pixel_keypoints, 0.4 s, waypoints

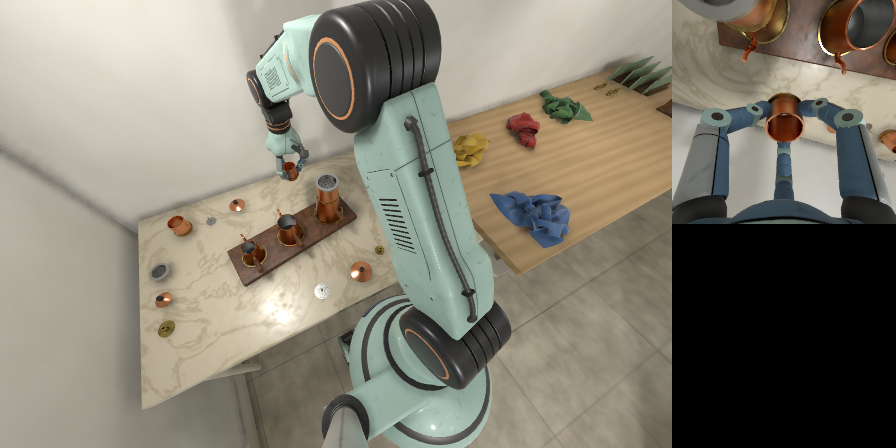R -145 -172 705, 0 52 86, -96 23 -14, 35, tips 0 -25 145, 22 13 146, -22 13 146. Base. Camera 701, 0 -51 -86

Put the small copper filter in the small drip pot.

R419396420438442431425446433t500519492i472485484m529485483 B500500500
